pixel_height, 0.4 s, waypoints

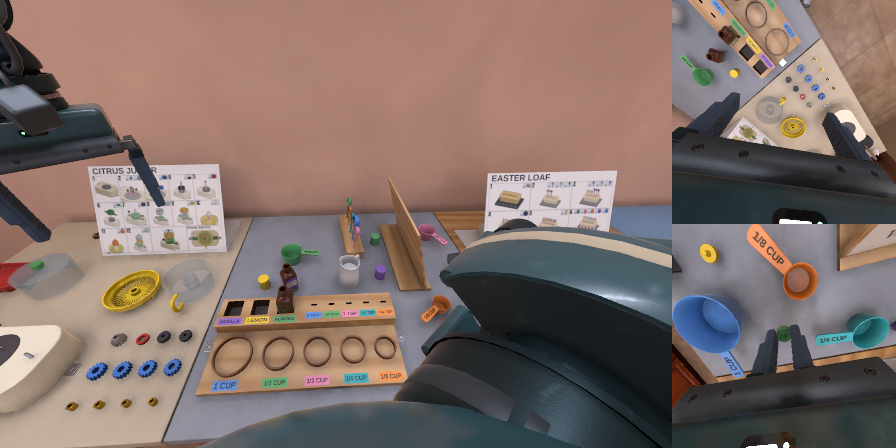R 335 486 315, 0 100 0, -5 0 100, 18. L -308 169 244, 0 100 0, -77 0 -64, 110. Base. Head -40 38. Camera 565, 0 61 79, 100 0 0

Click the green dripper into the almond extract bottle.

R439272183500500500483 L103211396 B500500500 E500500
